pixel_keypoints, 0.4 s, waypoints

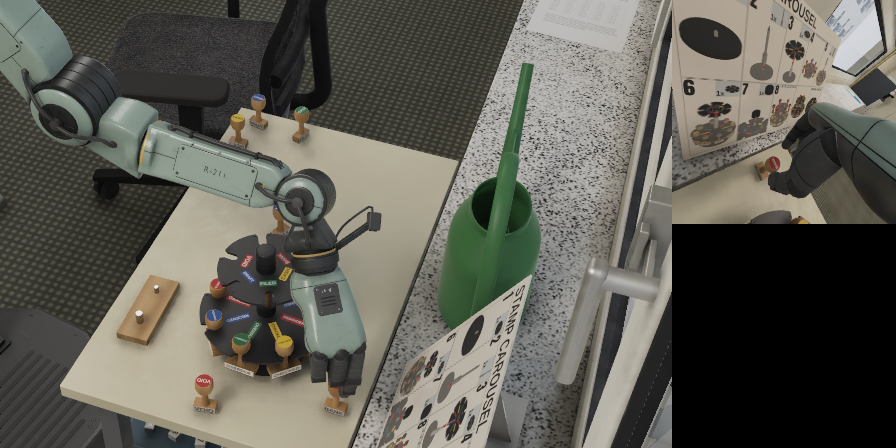R 3 208 1512, -4 71 70, 28 68 -67, 27, tips 19 24 149, 20 88 150, 8 52 90, -13 49 80. Camera 2032, 4 -71 -70

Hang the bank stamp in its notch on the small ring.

R505646508498712505504742510t500508500i500492500m500500500r500500500
